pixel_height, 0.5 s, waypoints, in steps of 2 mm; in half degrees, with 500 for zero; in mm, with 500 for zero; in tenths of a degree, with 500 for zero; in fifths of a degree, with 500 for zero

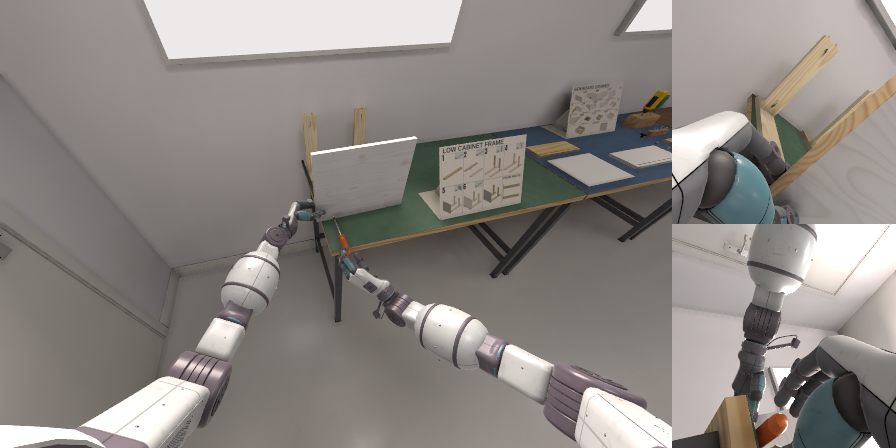R 55 722 536, -28 2 96, -74 -64 -20, 44, tips 21 26 154, 33 90 155, 9 90 155. L -66 674 734, 88 24 41, 42 0 -91, 12, tips 21 -42 153, 33 -74 154, 9 -75 154. Base. Head 2 46. Camera 1536, 0 72 70, 100 0 0

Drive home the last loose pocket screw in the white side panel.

R350256407537496376501t500500500i500500500m500500500 L319209430500500500488t502477492i498517493m499516492 B500500500
